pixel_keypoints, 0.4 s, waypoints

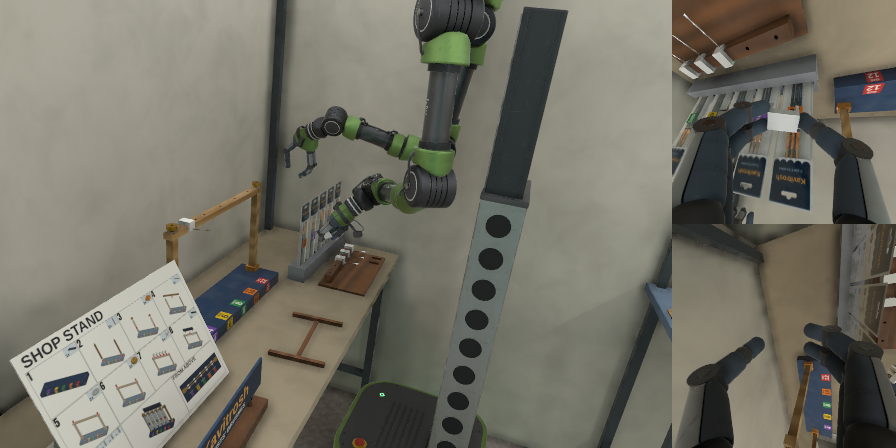R -139 -192 1765, -34 77 53, 84 51 -20, 43, tips 0 -30 145, 12 30 146, -12 29 147. L -30 38 1634, -46 55 70, -71 25 -66, 28, tips 0 22 145, 12 -23 146, -12 -23 147. Base. Camera 794, 10 -93 -36

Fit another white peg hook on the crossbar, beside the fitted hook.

R470371500t500500500i500500500m500500500 L509480476480507473485498470t500493498i500506498m500507498 B500500500
